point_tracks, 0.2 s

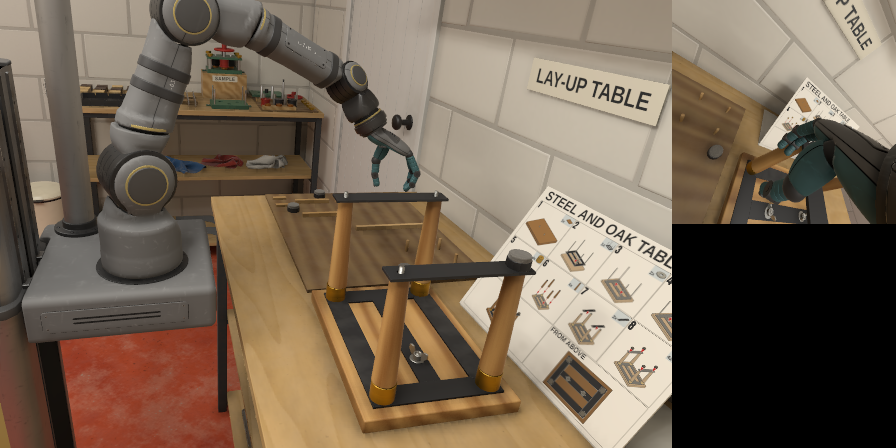R 112 -82 1025, -7 92 39, 98 13 -12, 47, tips 12 9 104, 20 69 105, 5 69 105. Base. Camera 571, 9 -91 -40
0: (398.2, 122.6, 0.978)
1: (374.2, 180.0, 1.029)
2: (407.5, 184.0, 1.021)
3: (0.012, 0.009, 0.104)
4: (0.020, 0.069, 0.105)
5: (0.005, 0.069, 0.105)
base: (0.000, 0.000, 0.000)

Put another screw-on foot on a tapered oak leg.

0: (395.1, 154.5, 1.030)
1: (373.2, 206.8, 1.086)
2: (404.3, 212.3, 1.069)
